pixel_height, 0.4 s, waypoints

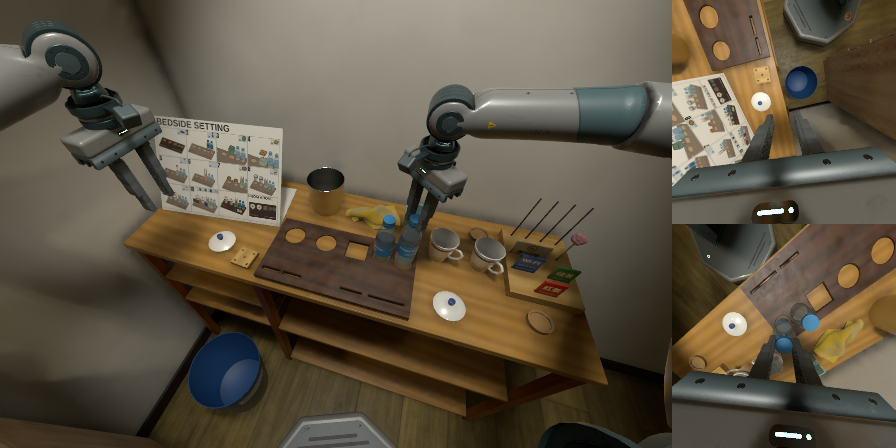R 189 464 429, 0 100 0, -46 0 89, 30. L -370 375 412, 0 100 0, -37 0 -93, 37. Base. Camera 652, 0 74 67, 100 0 0

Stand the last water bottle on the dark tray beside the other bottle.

R415220187500500500494 L157196277 B500500500
